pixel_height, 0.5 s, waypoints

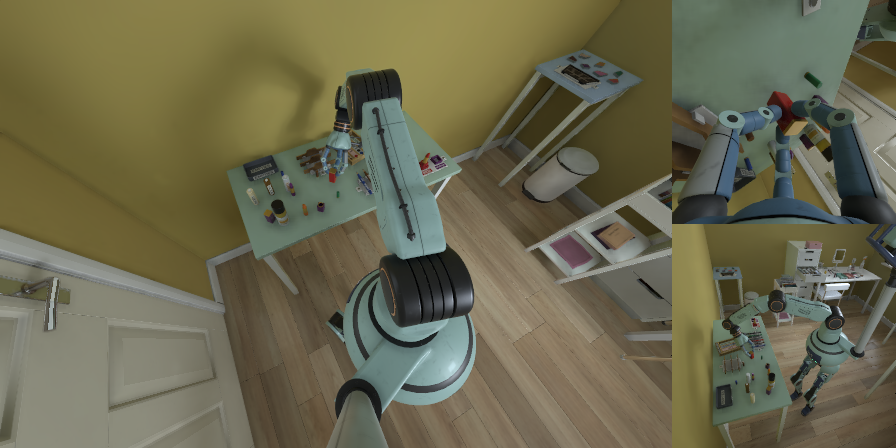R -9 683 598, -18 81 -55, -28 -58 -76, 18, tips 0 -12 145, 17 8 146, -18 8 146. Base. Camera 744, 0 88 47, 100 0 0

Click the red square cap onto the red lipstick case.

R333172053488500504485t500501499i487498494m514497494
